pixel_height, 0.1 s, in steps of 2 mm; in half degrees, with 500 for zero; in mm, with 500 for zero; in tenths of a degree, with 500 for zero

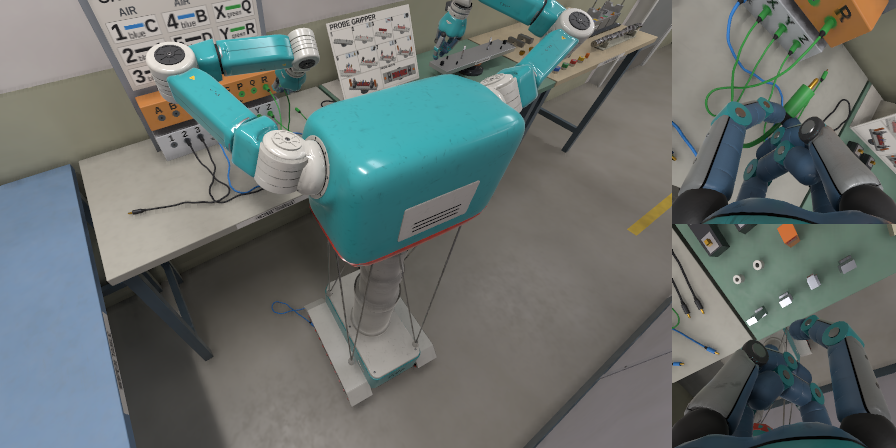R 348 479 1102, -15 98 14, 71 20 -67, 0, tips 0 18 96, 15 0 123, 0 -16 67, -15 0 123. L -148 505 920, -35 76 55, -41 -65 64, 0, tips 0 -18 96, 8 0 121, 0 16 68, -8 0 121. Base. Camera 1597, 1 78 62, 100 -1 0

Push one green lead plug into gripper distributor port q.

R438054559t500505489i500500500m500500508r500500500 L275093528497500497500t500494489i487500492m500501508r512500493
